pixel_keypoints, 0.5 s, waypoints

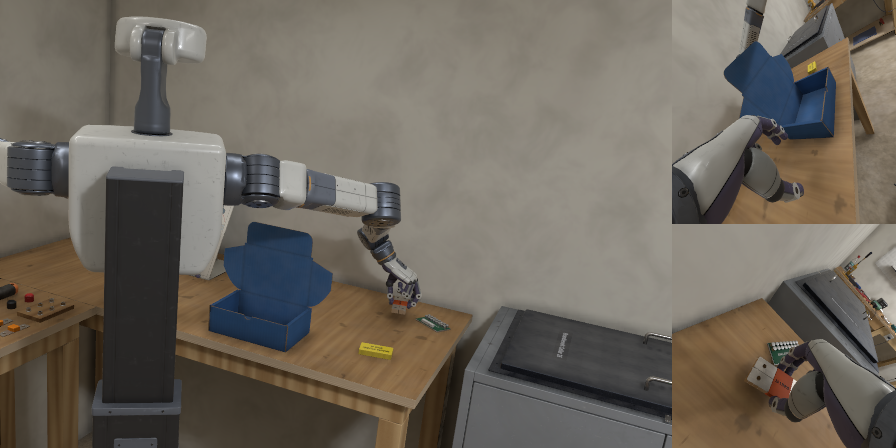R 191 229 2048, -10 96 26, 98 14 -15, 36, tips 15 20 124, 24 71 125, 7 71 125, -10 41 58, -22 40 52. L -414 136 1865, 10 95 30, -97 16 -17, 70, tips 15 -5 125, 24 -89 125, 6 -89 125, -10 -40 66, -21 -39 60. Base. Camera 1630, 10 -96 -26

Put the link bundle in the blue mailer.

R560550455548612447561610459t503530491i498486496m499487496r500502499l500501499 L338511499327578499364569500t500500500i500500500m500500500r500500500l500500500 B500500500
